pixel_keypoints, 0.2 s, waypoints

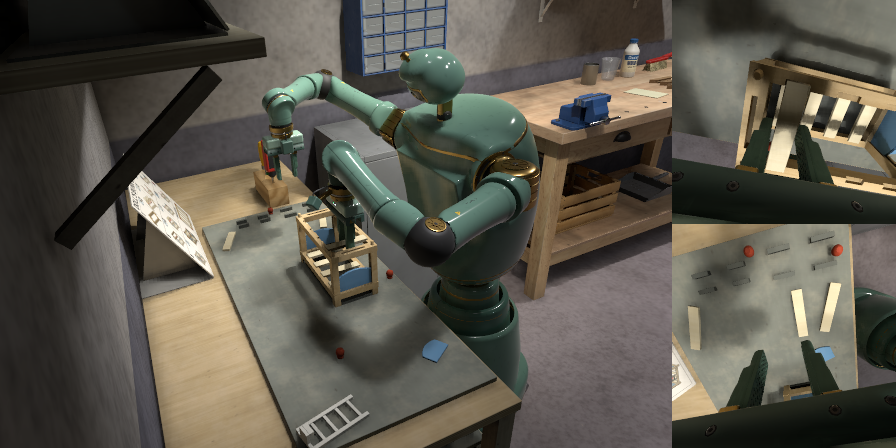R -147 -150 1460, 6 87 48, 91 -25 33, 38. L 26 41 1168, 7 87 49, -41 -42 81, 27. Base. Camera 763, -7 -87 -48

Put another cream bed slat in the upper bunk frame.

R447367500440427499461420501 L507457500506517500514530499 B500500500
